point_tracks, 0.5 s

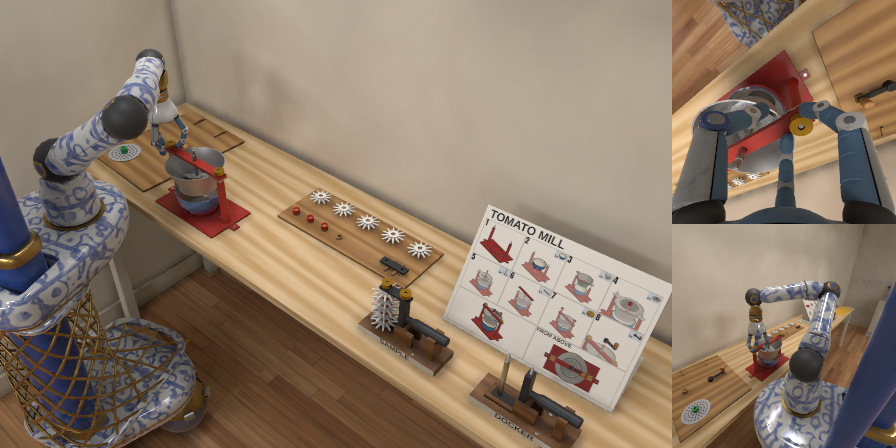R -479 -222 1862, 1 78 63, 26 -61 75, 43, tips 0 -27 147, 24 14 147, -26 19 147. Base. Camera 1987, 0 -78 -63
0: (158.7, 107.1, 1.787)
1: (161.3, 150.5, 1.838)
2: (171.3, 139.0, 1.885)
3: (0.000, -0.027, 0.147)
4: (0.024, 0.014, 0.147)
5: (-0.026, 0.019, 0.147)
base: (0.000, 0.000, 0.000)

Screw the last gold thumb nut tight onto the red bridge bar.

0: (165.3, 101.4, 1.811)
1: (167.8, 144.2, 1.863)
2: (177.2, 133.6, 1.909)
3: (0.000, -0.029, 0.146)
4: (0.022, 0.015, 0.146)
5: (-0.025, 0.013, 0.146)
base: (0.000, 0.000, -0.001)
